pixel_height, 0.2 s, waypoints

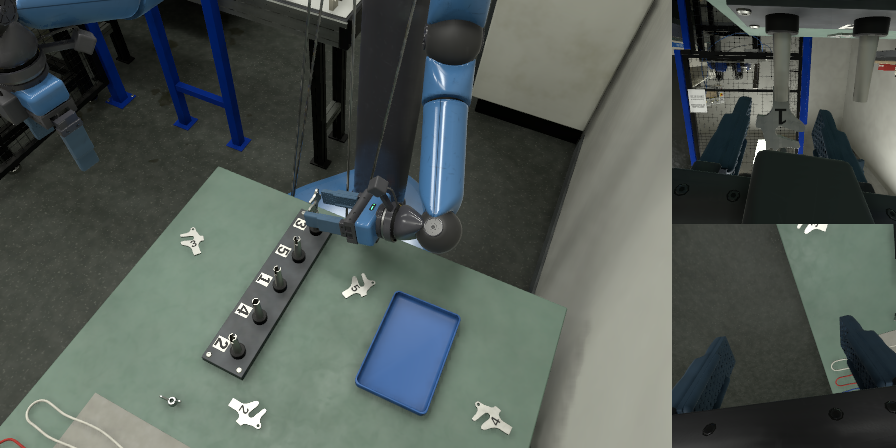R -394 560 538, 0 100 0, 80 0 -59, 94. L -26 771 580, -88 25 39, -44 -16 -88, 57. Base. Camera 869, 0 82 58, 100 0 0

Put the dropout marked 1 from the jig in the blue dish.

R063142309 L319207098500500500460 B500500500
